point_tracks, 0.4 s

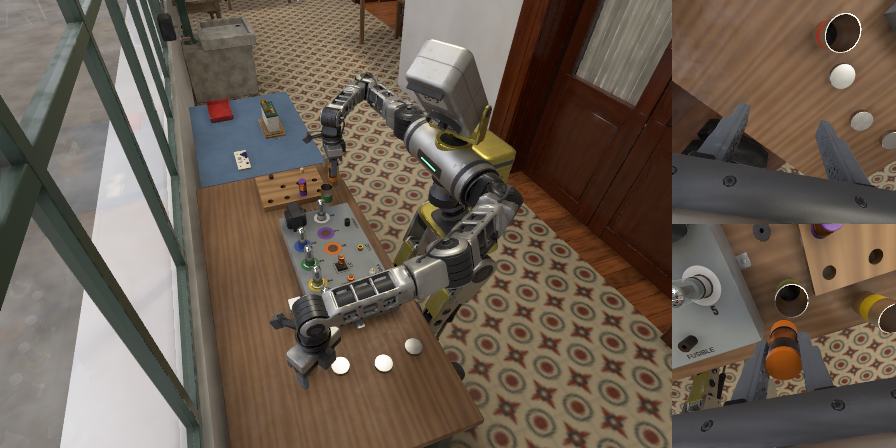R -12 -194 1432, 2 72 69, -22 -67 71, 28. L -42 318 870, 2 73 69, 66 -52 54, 68. Base. Camera 1020, -2 -73 -69
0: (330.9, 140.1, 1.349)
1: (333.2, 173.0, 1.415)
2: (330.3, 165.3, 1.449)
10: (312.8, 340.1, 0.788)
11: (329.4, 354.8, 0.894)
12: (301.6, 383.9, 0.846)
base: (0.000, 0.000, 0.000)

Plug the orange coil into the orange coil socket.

0: (335.9, 152.1, 1.294)
1: (336.2, 183.5, 1.369)
2: (336.6, 179.9, 1.384)
10: (312.8, 340.1, 0.788)
11: (329.4, 354.8, 0.894)
12: (301.6, 384.0, 0.846)
